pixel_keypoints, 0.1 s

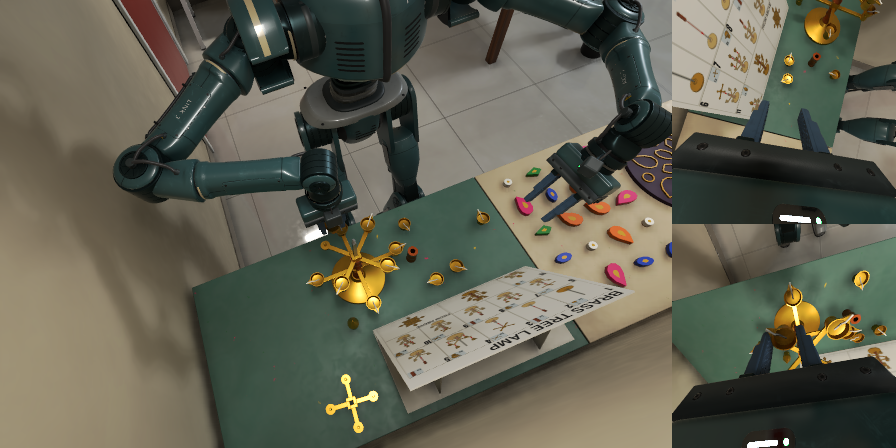R -8 2 799, 10 44 89, 93 -35 7, 33. L 409 -35 725, -41 60 69, -42 -79 44, 41. Base. Camera 913, -9 -44 -89

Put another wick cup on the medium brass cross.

R482473482484515486492510484 L755408500 B500500500
